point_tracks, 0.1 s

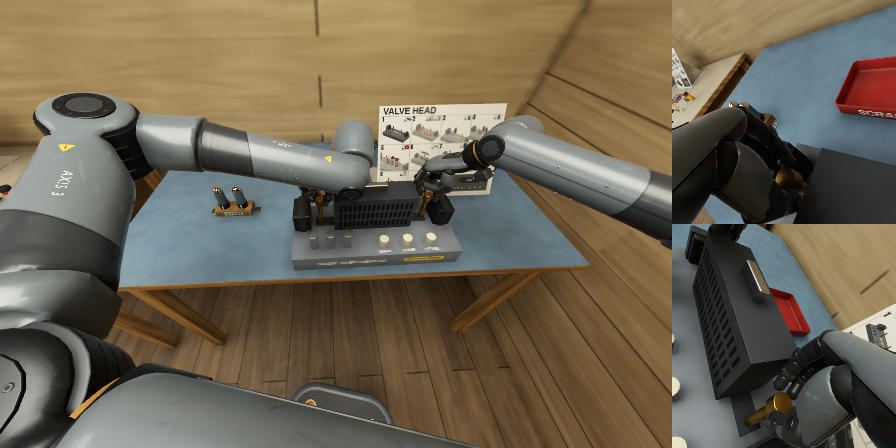R 254 -83 612, 1 65 76, -71 -53 46, 22, tips 16 29 122, 25 67 124, 6 68 124, -14 43 57. L -44 -69 603, 1 65 76, 82 43 -37, 21, tips 15 -27 123, 25 -66 124, 6 -63 123, -13 -40 58. Camera 1357, 0 -66 -75
0: (443.7, 153.6, 0.521)
1: (435.1, 196.3, 0.602)
2: (421.2, 189.2, 0.622)
3: (0.016, 0.029, 0.122)
4: (0.025, 0.067, 0.124)
5: (0.006, 0.068, 0.124)
6: (-0.014, 0.043, 0.057)
10: (315.5, 158.4, 0.512)
11: (324.8, 200.2, 0.596)
12: (312.6, 194.4, 0.611)
13: (0.015, -0.027, 0.123)
14: (0.025, -0.066, 0.124)
15: (0.006, -0.063, 0.123)
16: (-0.013, -0.040, 0.058)

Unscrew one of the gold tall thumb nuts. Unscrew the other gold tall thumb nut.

0: (443.2, 153.8, 0.521)
1: (432.6, 197.3, 0.600)
2: (423.0, 188.7, 0.623)
3: (0.016, 0.031, 0.122)
4: (0.025, 0.066, 0.124)
5: (0.006, 0.067, 0.124)
6: (-0.013, 0.043, 0.057)
10: (314.9, 158.4, 0.513)
11: (323.0, 202.1, 0.591)
12: (313.8, 192.6, 0.616)
13: (0.015, -0.024, 0.122)
14: (0.025, -0.068, 0.124)
15: (0.006, -0.066, 0.123)
16: (-0.013, -0.041, 0.058)
